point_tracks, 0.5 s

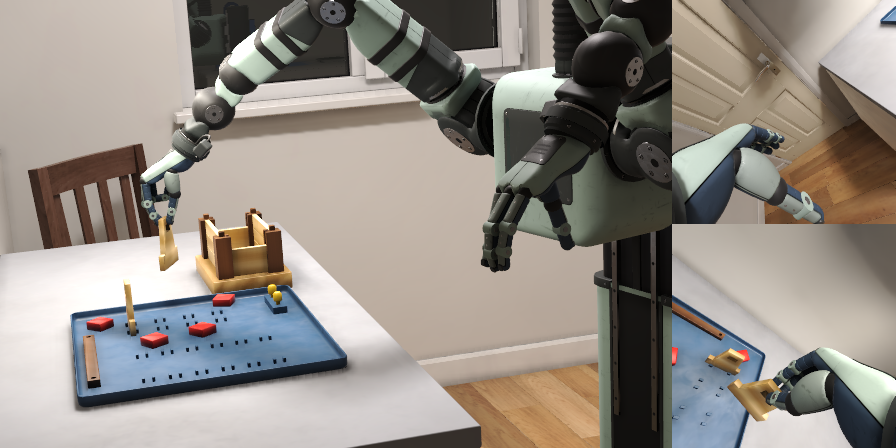R -286 -10 1857, 6 98 21, -99 3 13, 5, tips 12 30 105, 18 47 106, 2 47 107, -8 34 55. L 196 26 1137, 7 97 22, 86 -17 48, 81, tips 13 10 103, 18 -89 104, 3 -89 105, -11 -90 102. Base. Camera 554, -7 -97 -22
0: (155.9, 145.0, 1.832)
1: (169.6, 216.5, 1.856)
2: (155.1, 216.9, 1.859)
3: (0.012, 0.030, 0.105)
4: (0.018, 0.047, 0.106)
5: (0.002, 0.047, 0.107)
6: (-0.008, 0.034, 0.055)
10: (524.9, 131.3, 1.111)
11: (566.3, 239.8, 1.161)
12: (488.9, 257.5, 1.113)
13: (0.013, 0.010, 0.103)
14: (0.018, -0.089, 0.104)
15: (0.003, -0.089, 0.105)
16: (-0.011, -0.090, 0.102)
base: (0.000, 0.000, 0.000)

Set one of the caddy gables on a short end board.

0: (181.1, 120.5, 1.888)
1: (191.0, 190.8, 1.908)
2: (182.3, 190.0, 1.920)
3: (0.012, 0.039, 0.102)
4: (0.018, 0.043, 0.104)
5: (0.003, 0.041, 0.104)
6: (-0.008, 0.034, 0.056)
10: (524.6, 131.3, 1.111)
11: (566.1, 239.7, 1.161)
12: (488.7, 257.5, 1.113)
